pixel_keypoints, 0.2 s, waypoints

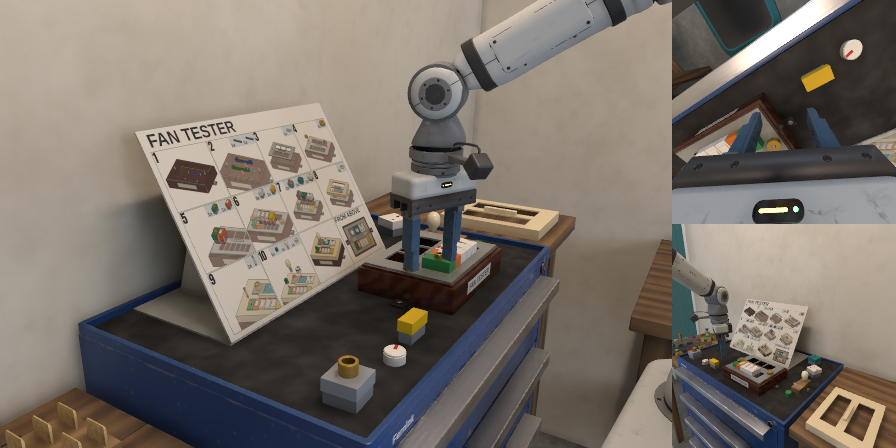R 131 44 825, 0 95 31, -85 17 -50, 57. Camera 389, 1 -95 -30

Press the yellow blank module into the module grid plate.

R583451452595570466564596439
